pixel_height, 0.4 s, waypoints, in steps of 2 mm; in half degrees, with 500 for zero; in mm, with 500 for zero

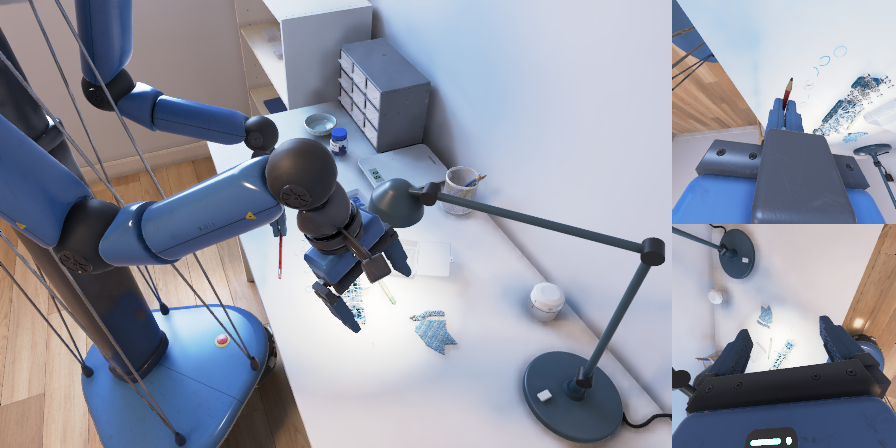R 52 520 379, 40 92 -2, -68 28 -67, 94. L -130 772 740, 13 93 -33, 99 -11 6, 6. Camera 1591, 0 71 70, 100 0 0

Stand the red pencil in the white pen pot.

R375293535 L320207434521531458494
